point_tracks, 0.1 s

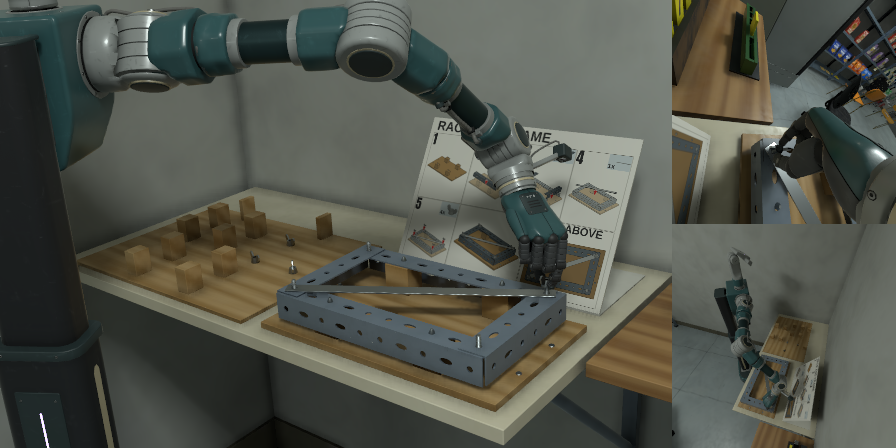R 328 83 1305, 8 94 33, 33 29 -90, 4, tips 15 34 124, 16 62 125, 7 45 65, -10 42 58, -22 41 53. Base. Camera 633, -7 -94 -34
0: (544.8, 203.4, 1.265)
1: (540.1, 273.6, 1.316)
2: (548.7, 278.9, 1.294)
3: (0.015, 0.034, 0.124)
4: (0.016, 0.062, 0.125)
5: (0.007, 0.045, 0.065)
6: (-0.010, 0.042, 0.058)
7: (-0.022, 0.041, 0.053)
base: (0.000, 0.000, 0.000)

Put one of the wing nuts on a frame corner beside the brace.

0: (544.4, 204.4, 1.267)
1: (540.5, 274.9, 1.315)
2: (547.5, 279.3, 1.297)
3: (0.016, 0.039, 0.123)
4: (0.017, 0.055, 0.123)
6: (-0.011, 0.042, 0.058)
